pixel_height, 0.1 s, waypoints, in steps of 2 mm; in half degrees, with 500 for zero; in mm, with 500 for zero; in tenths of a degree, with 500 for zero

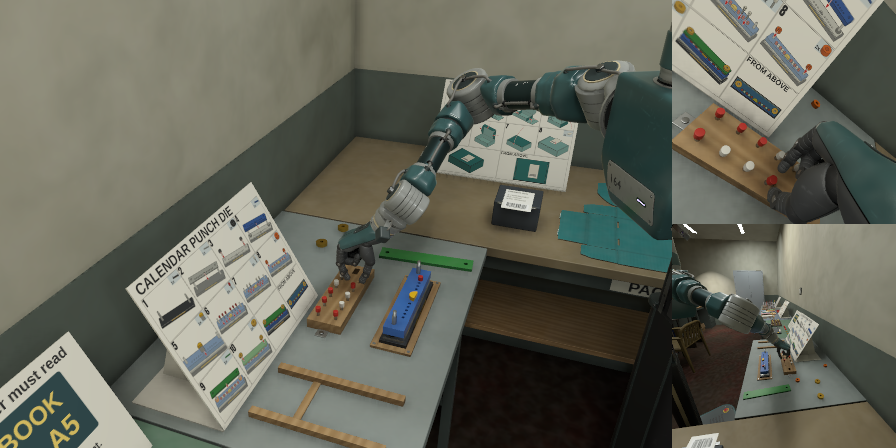R 39 769 1133, 0 100 -1, -93 1 36, 9, tips 15 30 124, 16 64 125, 7 44 71, -10 41 64, -22 40 58. Base. Camera 1632, 0 49 87, 100 0 0

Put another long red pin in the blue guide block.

R352281423500499500499t500500500i500500500m500500502r500500501l501500500 B500500500
